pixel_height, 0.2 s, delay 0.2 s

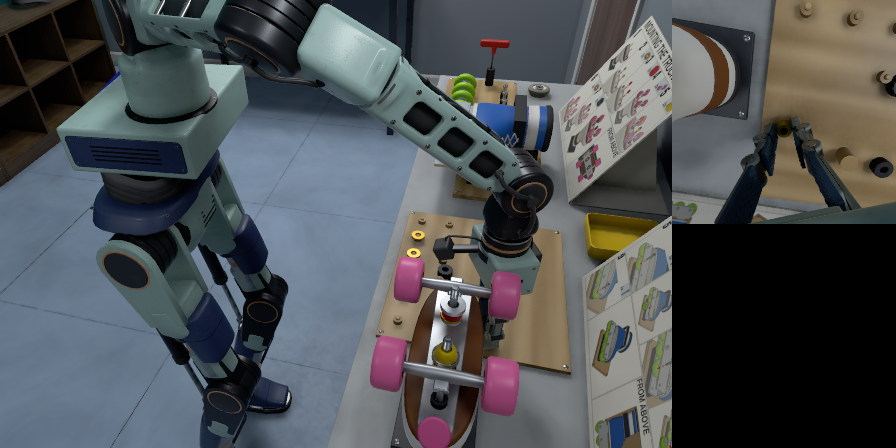R 210 661 540, 0 100 0, -15 0 99, 22. Base. Camera 684, -3 63 78, 100 4 0

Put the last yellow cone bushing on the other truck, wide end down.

R487327028500500500478 B500500500
